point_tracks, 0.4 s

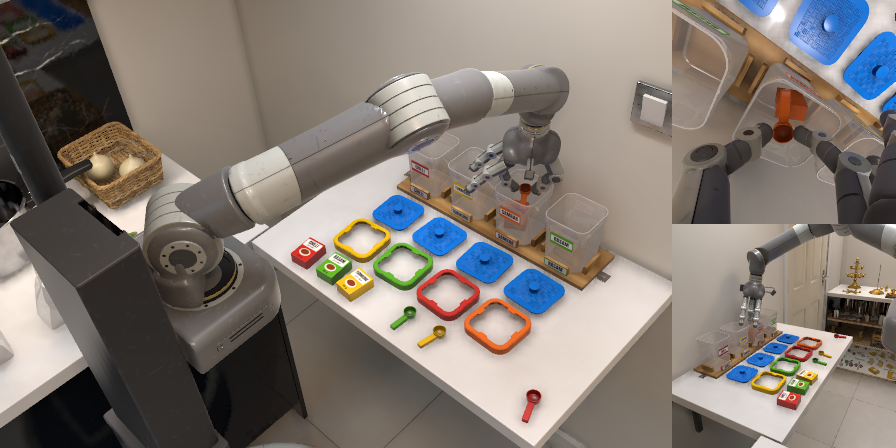R 406 -84 1591, 11 60 80, -96 -14 24, 24, tips 0 -26 176, 30 113 166, 0 21 178, -30 113 166. Camera 1193, -11 -73 -67
0: (530.0, 146.0, 1.496)
1: (534.7, 185.4, 1.586)
2: (513.9, 182.7, 1.596)
3: (0.000, -0.026, 0.176)
4: (0.030, 0.113, 0.166)
5: (0.000, 0.021, 0.178)
6: (-0.030, 0.113, 0.166)

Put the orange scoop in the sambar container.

0: (529.9, 146.0, 1.496)
1: (535.1, 185.4, 1.586)
2: (513.3, 182.6, 1.597)
3: (0.000, -0.027, 0.176)
5: (0.000, 0.023, 0.178)
6: (-0.030, 0.113, 0.165)
